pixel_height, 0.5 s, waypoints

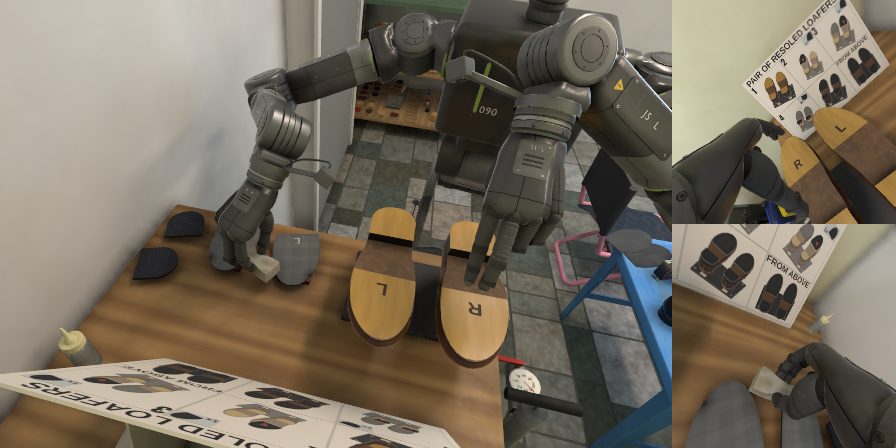R -121 521 443, -1 100 0, -61 0 -79, 16, tips 14 30 125, 24 61 126, 7 60 126, -10 41 61, -22 40 56. L 197 347 328, 0 100 0, 36 0 93, 96, tips 15 12 123, 23 -106 124, 6 -106 125, -10 -40 66, -21 -39 60. Base. Camera 578, 3 70 71, 100 -4 0

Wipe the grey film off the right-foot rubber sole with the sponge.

R284231058500432499486t500505499i499497499m500497499r500500502l500500502 L483243232500500500500t500500500i500500500m500500500r500500500l500500501 B500500500
